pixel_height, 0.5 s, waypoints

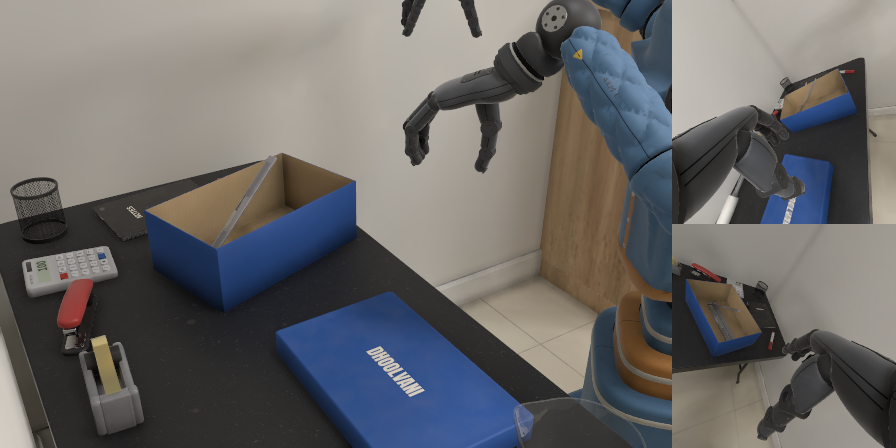R 177 339 1301, 0 100 0, -96 0 26, 96, tips 17 -13 122, 29 106 124, 6 107 125, -18 107 121. L 142 402 906, -13 99 3, 94 13 -31, 64, tips 17 -5 124, 27 -85 125, 6 -86 125, -16 -85 121. Camera 685, -1 49 87, 100 2 0

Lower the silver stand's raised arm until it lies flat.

R441027346500500500500 L408181224500505503476t500481499i498515499m500513499r501510500
